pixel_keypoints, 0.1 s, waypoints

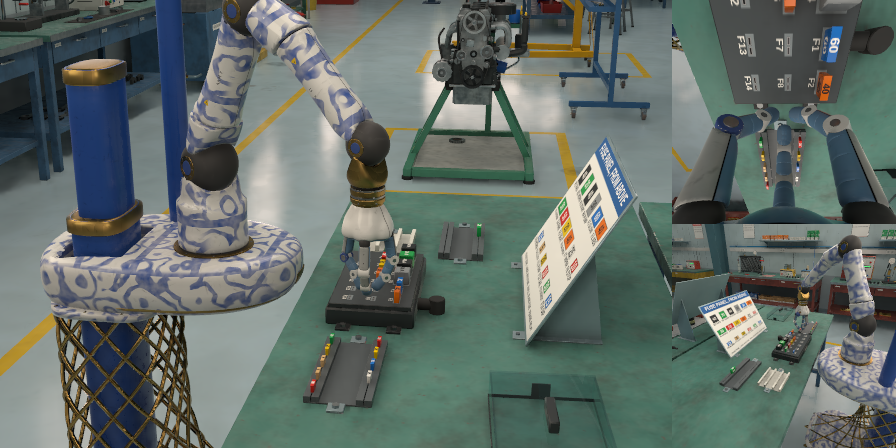R 56 104 1649, 1 94 33, 77 20 -61, 15, tips 0 -15 147, 13 8 147, -13 8 147. Base. Camera 705, -1 -95 -32

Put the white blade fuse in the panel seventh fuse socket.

R534544411527645412540652412t500500500i500500500m500500500 B500500500
